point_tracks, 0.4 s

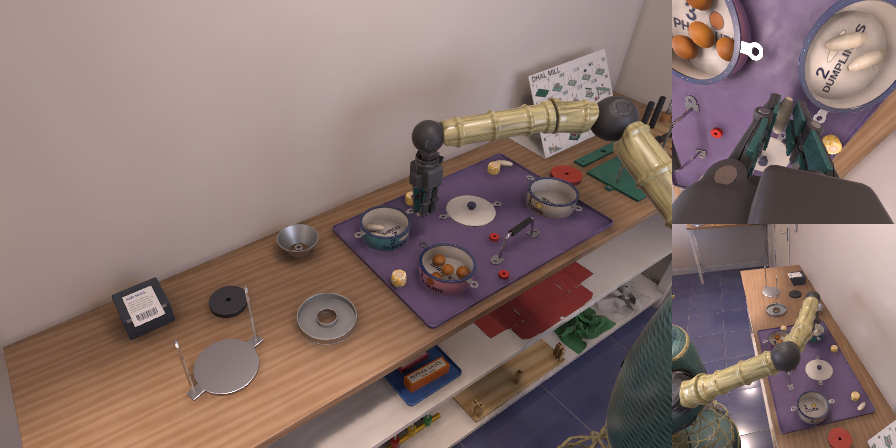R 257 -51 1543, 6 78 62, -58 -48 66, 20. Base. Camera 1087, -3 -76 -65
0: (425.2, 170.9, 1.469)
1: (428.0, 208.8, 1.530)
2: (418.5, 202.5, 1.556)
base: (0.000, 0.000, 0.000)

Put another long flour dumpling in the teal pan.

0: (396.7, 177.9, 1.474)
1: (399.6, 214.7, 1.539)
2: (390.5, 208.2, 1.564)
